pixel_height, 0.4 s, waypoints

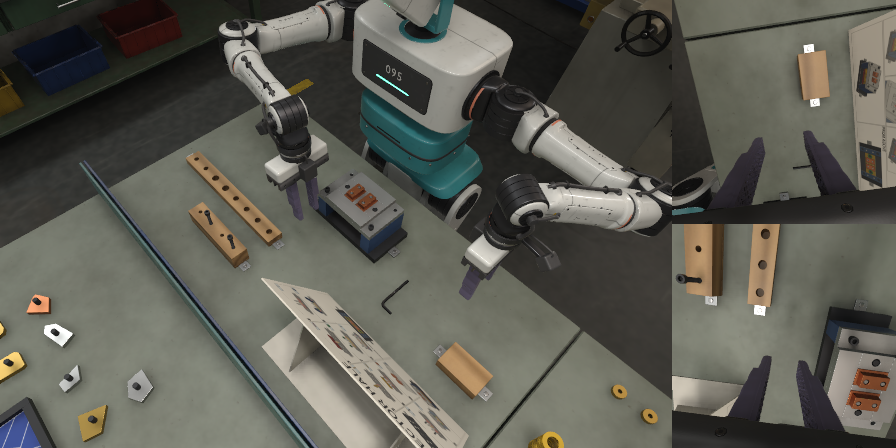R -63 836 633, 8 99 -9, 74 0 67, 34. L 278 793 422, 0 100 0, -74 0 -68, 53. Base. Camera 983, 1 82 58, 100 -1 0

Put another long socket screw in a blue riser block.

R239204138506500506500 L476281191
